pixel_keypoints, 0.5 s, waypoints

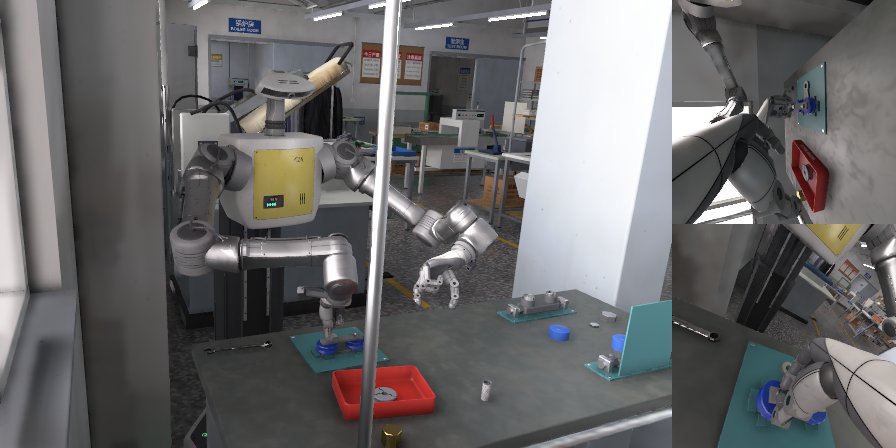R -22 286 1380, -5 97 25, -5 -26 97, 0, tips 18 39 123, 19 62 124, 7 47 78, -11 44 69. L 248 196 1365, -14 81 -57, 99 11 -8, 43, tips 12 -10 134, 16 -91 135, 7 -47 80, -11 -43 71. Camera 678, 4 -97 -25

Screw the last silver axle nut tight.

R493601501486669502494665500t501510496i502489495m500500494r500501494 L599555500611618500583613500t500501500i500499500m500500500r500500500
